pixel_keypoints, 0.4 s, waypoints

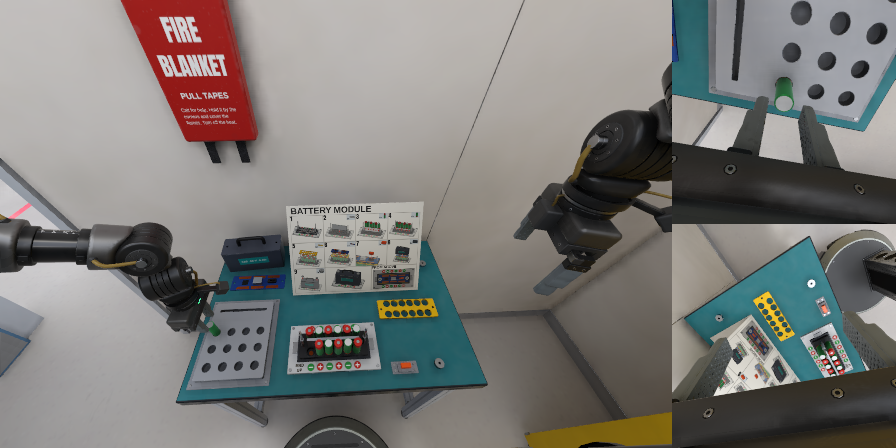R 344 60 415, 0 71 70, -25 68 -69, 110. L -347 259 634, 0 71 70, 4 70 -71, 32. Base. Head -2 45. Camera 710, 0 -71 -70

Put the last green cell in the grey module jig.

R744472501 L355617531371664527376635526 B500500500
